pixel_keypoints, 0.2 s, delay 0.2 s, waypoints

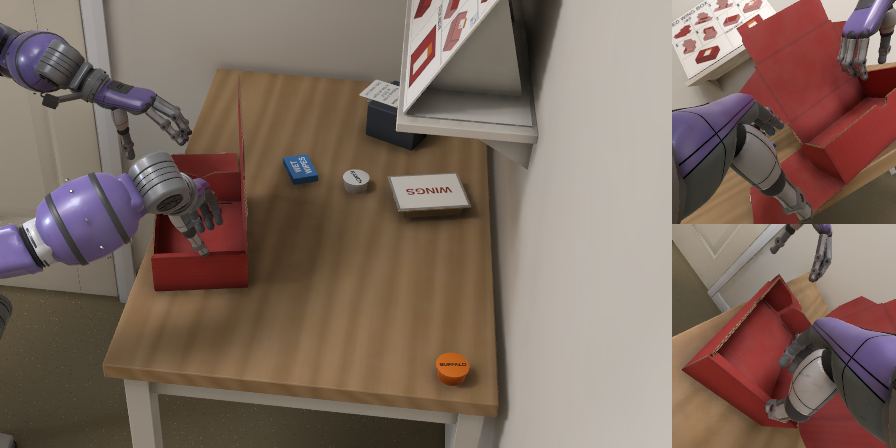R -218 21 1582, 30 72 62, -10 -63 77, 46, tips 15 17 124, 21 78 125, 4 77 125, -13 77 122. L -331 -143 1771, 39 81 43, -89 22 40, 96, tips 15 10 124, 21 -104 125, 4 -104 125, -12 -105 122. Base. Camera 1892, 4 -78 -63

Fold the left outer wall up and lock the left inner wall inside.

R352437537370537537371503534t500499500i500499500m500499500r500500500 L265319540286415532324378521t500500500m500500500r500500500 B500500500
